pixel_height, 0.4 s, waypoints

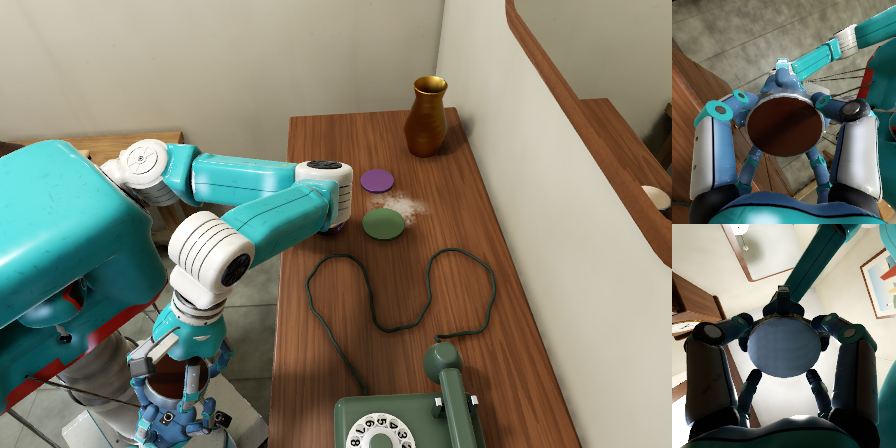R -243 586 245, 39 -88 25, -86 -26 44, 85, tips 0 -50 123, 46 0 123, 0 48 123, -48 0 123. L -235 562 250, -39 89 -24, -84 -45 -30, 76, tips 0 46 123, 44 0 123, 0 -44 123, -45 0 123. Camera 688, -4 74 67, 100 5 0

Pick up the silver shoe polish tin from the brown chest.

R176384103500500500493t500507500i498500501m500499500r501500500 L177375123500500500485t500486498i478498495m500522495r522498496
